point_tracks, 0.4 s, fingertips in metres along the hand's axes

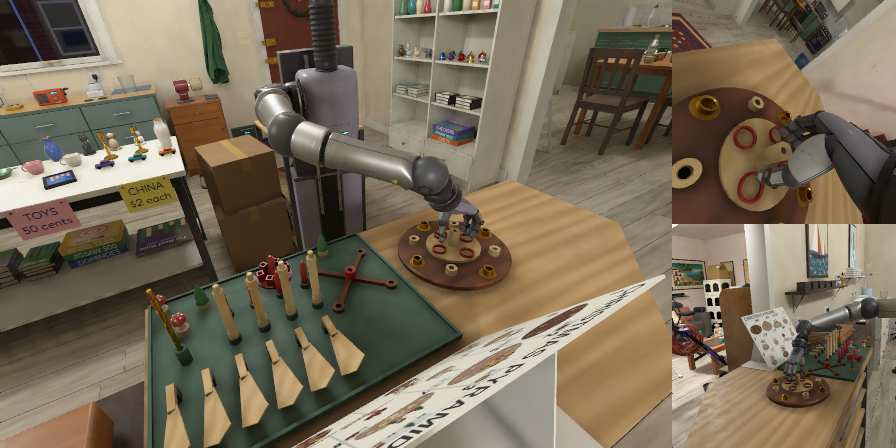R 269 22 721, 8 83 56, 91 -28 29, 53, tips 13 6 105, 18 73 105, 3 72 105, -11 72 102. Base. Camera 485, -7 -84 -54
0: (460.8, 185.4, 0.654)
1: (440.2, 237.4, 0.711)
2: (466.3, 227.9, 0.732)
3 thumb: (0.013, 0.006, 0.105)
4 index: (0.018, 0.073, 0.105)
5 middle: (0.003, 0.072, 0.105)
6 ring: (-0.011, 0.072, 0.102)
base: (0.000, 0.000, 0.000)

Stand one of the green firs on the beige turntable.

0: (461.6, 181.8, 0.649)
1: (440.5, 234.4, 0.706)
2: (467.0, 224.9, 0.727)
5 middle: (0.003, 0.073, 0.105)
6 ring: (-0.010, 0.074, 0.102)
